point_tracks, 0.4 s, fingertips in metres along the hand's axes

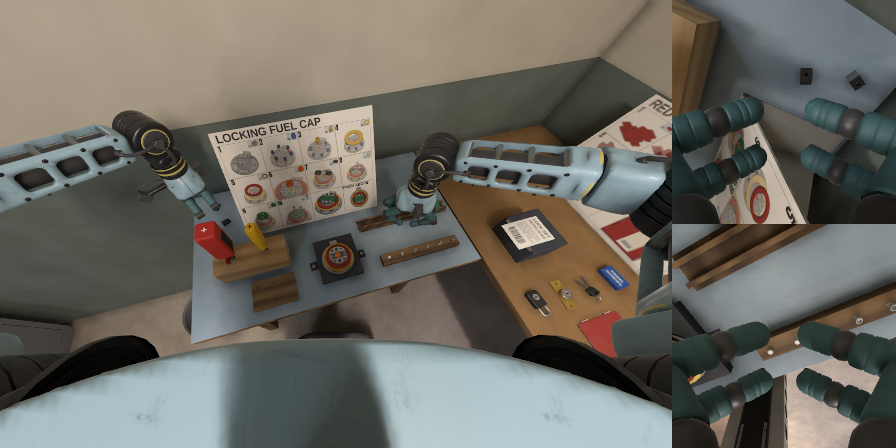R 181 -10 606, 0 50 87, 99 12 -7, 15, tips 19 -16 109, 19 16 109, -19 16 109, -19 -16 109. L -340 -46 598, 0 51 86, -67 -64 38, 23, tips 19 19 109, 19 -20 109, -19 -19 109, -19 20 109. Base. Head 0 60. Camera 635, 0 -50 -87
0: (417.8, 191.2, 0.502)
1: (396.8, 218.5, 0.607)
2: (410.2, 220.2, 0.605)
3 thumb: (0.019, -0.016, 0.109)
4 index: (0.019, 0.016, 0.109)
5 middle: (-0.019, 0.016, 0.109)
6 ring: (-0.019, -0.016, 0.109)
10: (177.2, 173.4, 0.494)
11: (200.9, 200.4, 0.606)
12: (208.4, 210.4, 0.590)
13 thumb: (0.019, 0.019, 0.109)
14 index: (0.019, -0.020, 0.109)
15 middle: (-0.019, -0.019, 0.109)
16 ring: (-0.019, 0.020, 0.109)
base: (0.000, 0.000, 0.000)
head: (-0.001, 1.046)

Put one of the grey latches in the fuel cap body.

0: (417.9, 191.2, 0.502)
1: (396.9, 218.6, 0.607)
2: (410.3, 220.2, 0.605)
4 index: (0.019, 0.015, 0.109)
10: (197.6, 196.9, 0.601)
11: (214.6, 215.7, 0.713)
12: (221.4, 224.6, 0.697)
